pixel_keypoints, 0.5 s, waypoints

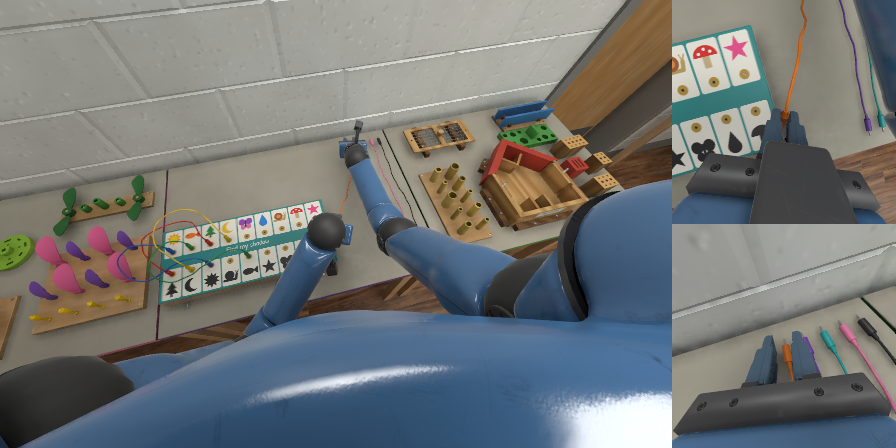R 53 -320 978, -6 -54 84, 100 -7 3, 23. L -1 24 720, 8 4 100, 98 17 -8, 11. Base. Camera 769, 0 -46 -89

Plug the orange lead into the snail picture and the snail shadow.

R515398523507385521518384520 L495511499502513500495511499 B500500500
